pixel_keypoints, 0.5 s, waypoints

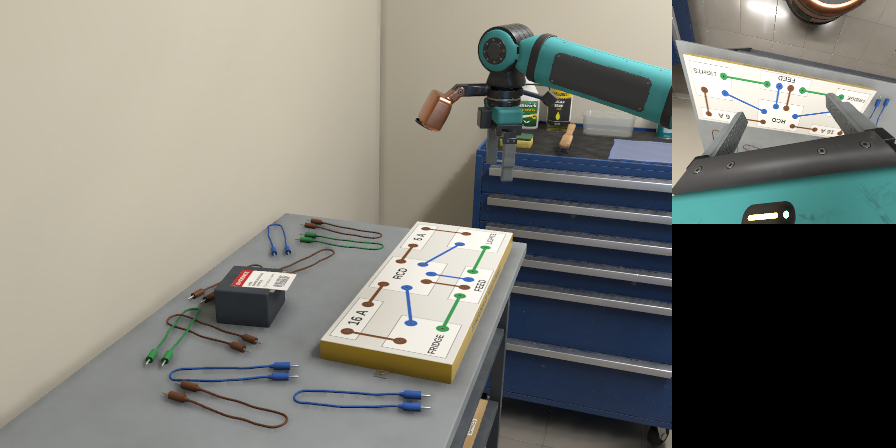R 316 -113 1440, 1 93 36, 4 36 -93, 110. Base. Camera 703, -1 -93 -35

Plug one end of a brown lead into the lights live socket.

R664321502652398502668426502 B566401499
